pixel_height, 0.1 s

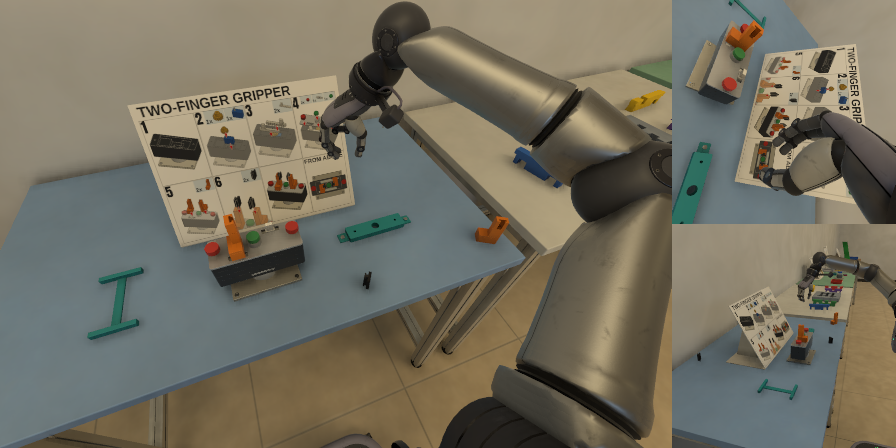R 19 310 444, 20 97 11, -95 16 26, 27, tips 13 20 105, 20 59 105, 5 59 106, -8 34 55. Base. Head -20 49. Camera 539, 0 75 66, 100 0 0

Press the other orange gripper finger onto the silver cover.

R416146222507550498501t500500500r500500500 B500500500
